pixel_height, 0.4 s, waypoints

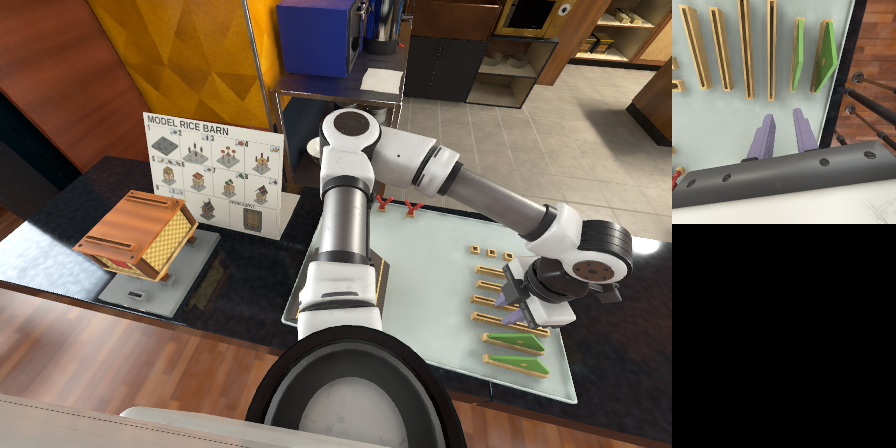R 337 515 183, 0 100 1, 3 1 -100, 25. Base. Head 8 52. Camera 650, 0 79 61, 100 0 0

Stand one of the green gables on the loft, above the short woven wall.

R541331118500532500500 B500500500
